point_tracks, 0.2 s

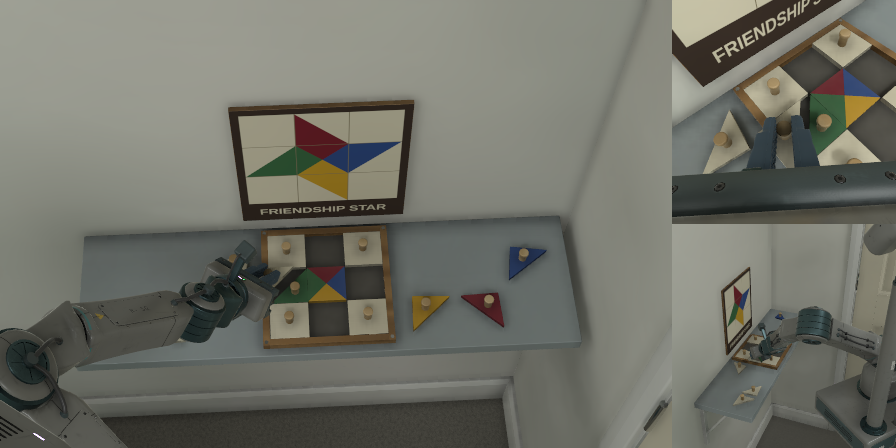R -112 81 1796, 40 -21 89, 84 46 -28, 14. Camera 1641, 0 -51 -86
0: (229.9, 292.6, 1.689)
1: (257.4, 268.2, 1.801)
2: (274.7, 278.2, 1.791)

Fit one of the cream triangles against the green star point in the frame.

0: (241.8, 289.8, 1.698)
1: (270.9, 266.6, 1.808)
2: (284.6, 274.8, 1.801)
